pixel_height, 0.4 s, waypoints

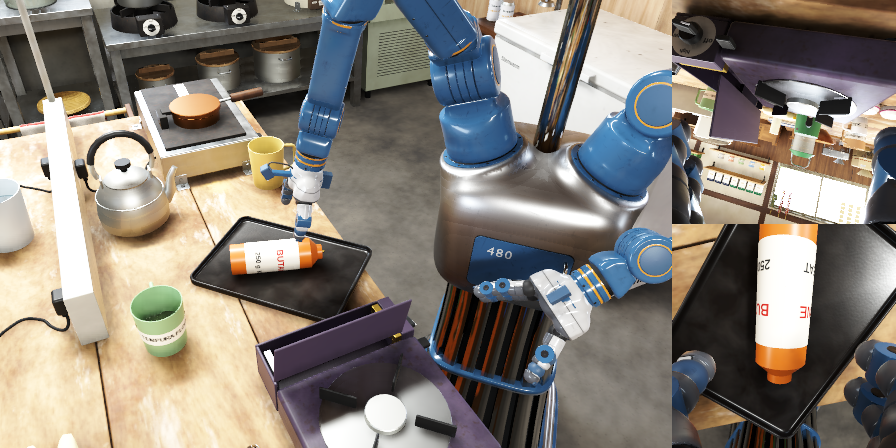R -72 676 905, -23 97 -4, -16 0 99, 90, tips 0 -58 116, 15 56 118, -16 55 117. L 273 648 576, -81 57 -14, 36 28 -89, 115, tips 0 72 115, 15 -71 117, -15 -71 117. Camera 819, 1 61 79, 100 -1 0

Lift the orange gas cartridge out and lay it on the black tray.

R296193188500500500501t500500500i500500500m500500500 L511328171t500500500i500500500m500500500
